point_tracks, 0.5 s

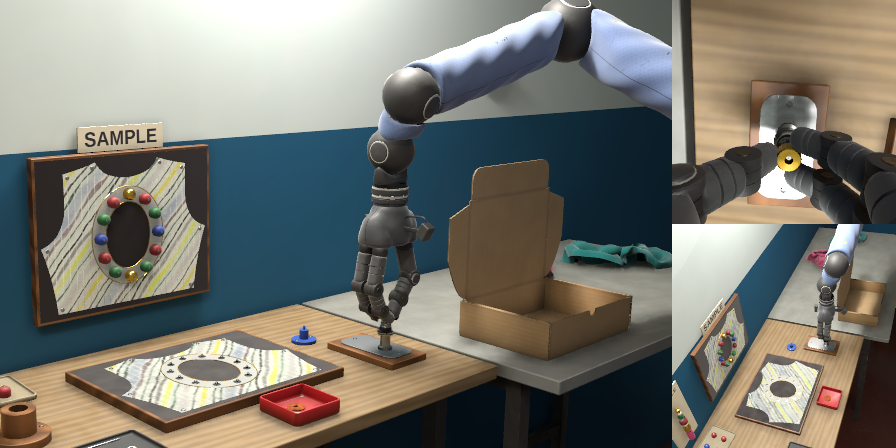R 85 140 1612, -1 98 19, -71 12 -69, 5, tips 0 -15 176, 15 14 178, -15 11 178. Camera 526, 2 -98 -19
0: (387.9, 236.9, 1.590)
1: (391.3, 306.6, 1.621)
2: (381.1, 309.4, 1.604)
3: (0.000, -0.015, 0.176)
4: (0.015, 0.014, 0.178)
5: (-0.015, 0.011, 0.178)

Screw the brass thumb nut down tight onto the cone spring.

0: (388.8, 238.0, 1.586)
1: (393.5, 309.5, 1.608)
2: (381.5, 308.8, 1.611)
3: (0.000, -0.002, 0.170)
4: (0.015, 0.005, 0.174)
5: (-0.015, 0.001, 0.174)
